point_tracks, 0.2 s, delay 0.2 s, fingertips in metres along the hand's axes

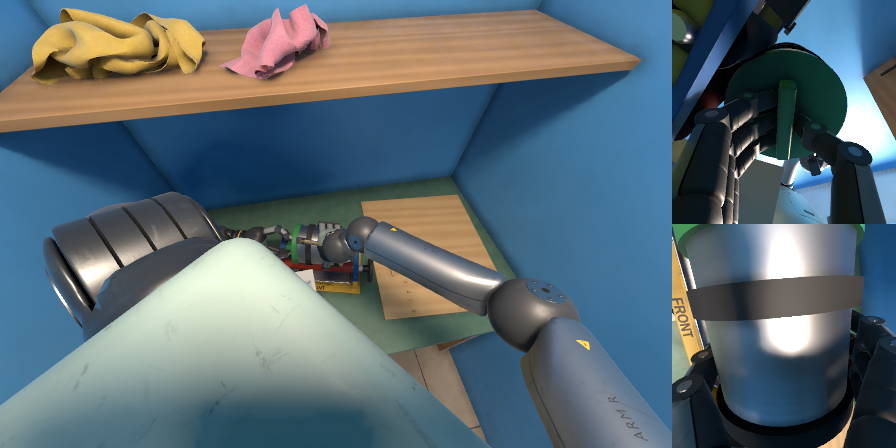R -32 67 780, -18 7 98, 7 -99 9, 113, tips 0 -68 145, 23 62 147, 0 63 147, -23 64 147. L -148 63 793, 100 8 -3, 7 -95 -31, 12, tips 0 16 144, 23 -14 146, 0 -14 146, -23 -13 146. Base. Head 41 54. Camera 1648, 0 -58 -82
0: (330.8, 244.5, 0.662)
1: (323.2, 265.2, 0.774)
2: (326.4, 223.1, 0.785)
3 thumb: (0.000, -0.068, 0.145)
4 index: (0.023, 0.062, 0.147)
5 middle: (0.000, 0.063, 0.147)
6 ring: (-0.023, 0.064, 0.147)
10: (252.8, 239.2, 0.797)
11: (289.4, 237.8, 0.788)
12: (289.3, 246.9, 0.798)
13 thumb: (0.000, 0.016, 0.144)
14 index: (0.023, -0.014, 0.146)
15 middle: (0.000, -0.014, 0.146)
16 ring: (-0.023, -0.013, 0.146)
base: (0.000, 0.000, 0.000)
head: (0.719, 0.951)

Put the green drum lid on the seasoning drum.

0: (330.4, 244.2, 0.662)
1: (322.8, 262.5, 0.775)
2: (325.8, 225.3, 0.785)
3 thumb: (0.000, -0.024, 0.147)
4 index: (0.023, 0.037, 0.149)
5 middle: (0.000, 0.038, 0.149)
6 ring: (-0.023, 0.047, 0.150)
10: (253.3, 239.3, 0.798)
11: (289.9, 234.8, 0.785)
12: (289.7, 250.3, 0.802)
13 thumb: (0.000, 0.030, 0.145)
14 index: (0.023, -0.023, 0.146)
15 middle: (0.000, -0.023, 0.146)
16 ring: (-0.023, -0.023, 0.146)
